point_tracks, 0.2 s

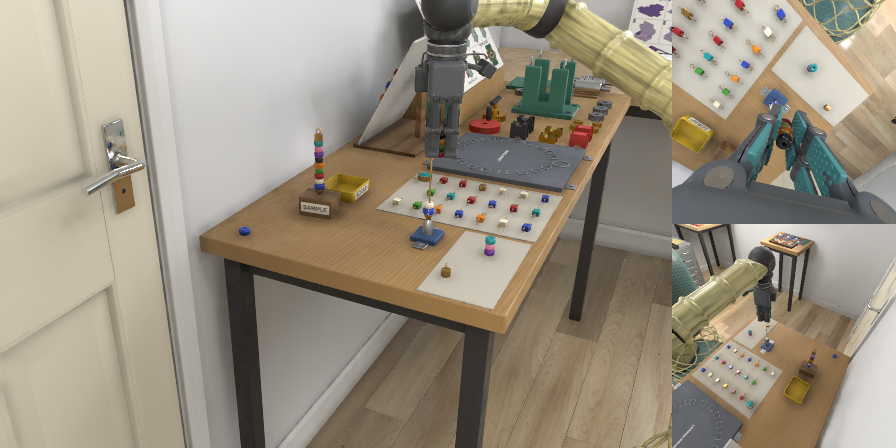R 178 -134 1154, 1 90 43, -7 43 -90, 16. Base. Camera 569, -1 -90 -43
0: (444.2, 73.3, 1.102)
1: (439.2, 140.3, 1.170)
2: (440.7, 147.2, 1.138)
base: (0.000, 0.000, 0.000)

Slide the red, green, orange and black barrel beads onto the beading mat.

0: (454.6, 90.7, 1.085)
1: (449.1, 158.2, 1.151)
2: (450.7, 164.8, 1.123)
